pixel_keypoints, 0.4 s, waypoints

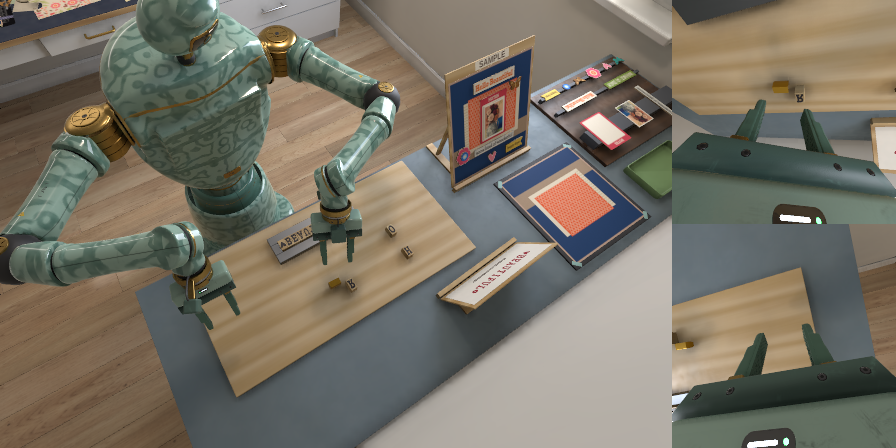R -243 196 771, 20 76 62, -87 43 -25, 50. L 3 81 872, 2 82 57, 99 -10 9, 50. Base. Camera 913, 3 -47 -88

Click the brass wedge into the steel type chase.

L487513505509562514483579504 B500500500
